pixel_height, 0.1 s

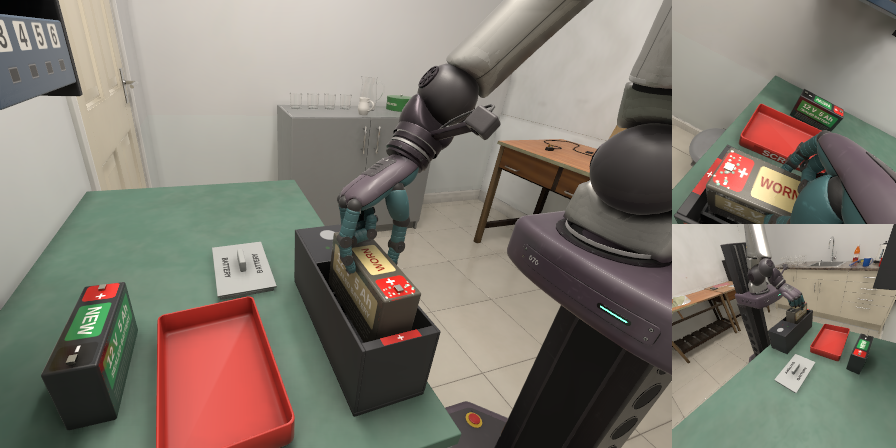R 63 245 378, 8 97 -23, -94 0 -33, 28, tips 13 18 124, 16 76 126, 6 44 67, -10 40 59, -21 40 54. Base. Camera 410, 3 46 89, 100 -6 0

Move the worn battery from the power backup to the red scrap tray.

R373220221500500500486t506545483i506455482m500500497r500501498l500501498 B500500500
